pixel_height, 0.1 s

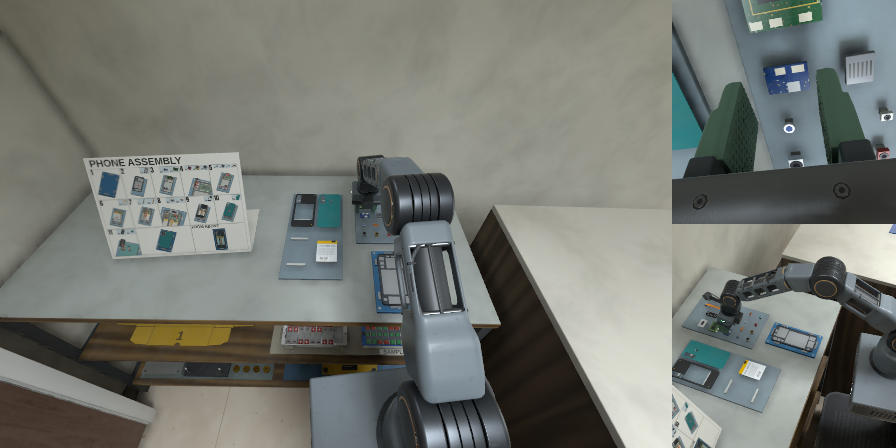R 99 633 669, 1 98 21, 100 0 -1, 41. Base. Head -6 47. Camera 691, 0 73 68, 100 0 0

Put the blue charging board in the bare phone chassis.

R364206057500500500500
